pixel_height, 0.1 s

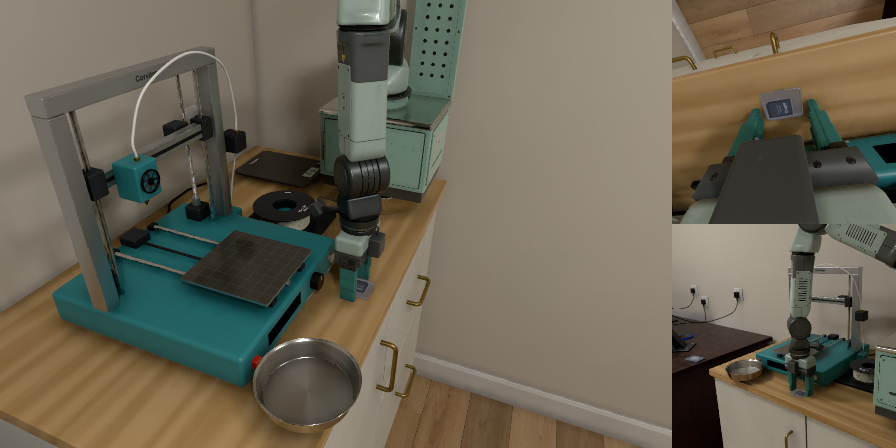R 47 546 687, 0 100 0, -40 0 -92, 61. Camera 558, 1 52 85, 100 -2 0

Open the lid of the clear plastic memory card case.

R354283010500500500482
